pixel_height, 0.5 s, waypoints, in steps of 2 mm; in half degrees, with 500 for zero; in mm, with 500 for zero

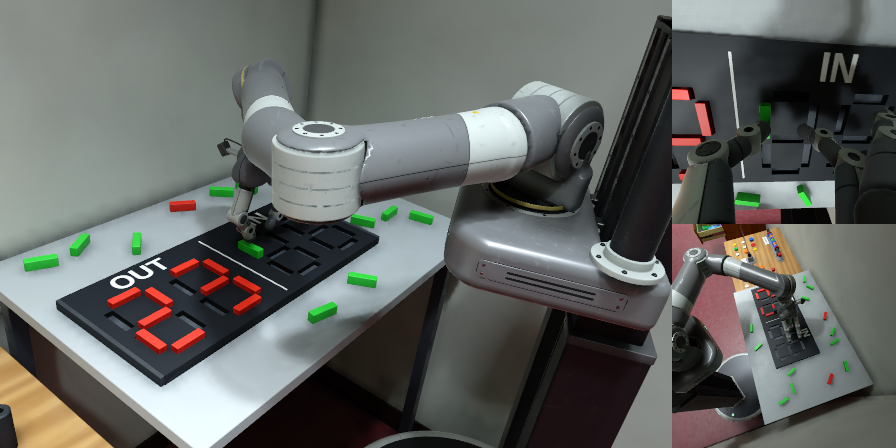R -84 574 1013, 3 100 5, 59 -6 80, 35, tips 0 -30 176, 30 115 165, 0 28 178, -30 115 165. Camera 1439, 5 48 88, 99 -11 0

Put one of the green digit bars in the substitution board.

R261232424501500499501t500500500i500511491m500501500r500510492
